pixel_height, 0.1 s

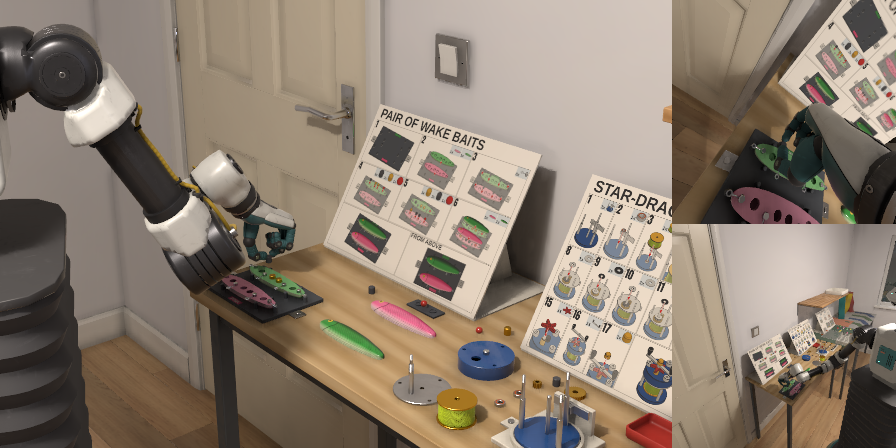R -137 798 1793, 1 100 1, 78 -1 62, 1, tips 17 34 106, 18 56 108, 7 44 67, -10 41 60, -22 40 55. Base. Camera 837, -1 38 93, 100 2 0

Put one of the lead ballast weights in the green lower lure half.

R262265033499501501499t500503499i501497498m500500499r500501498l501501499 B500500500
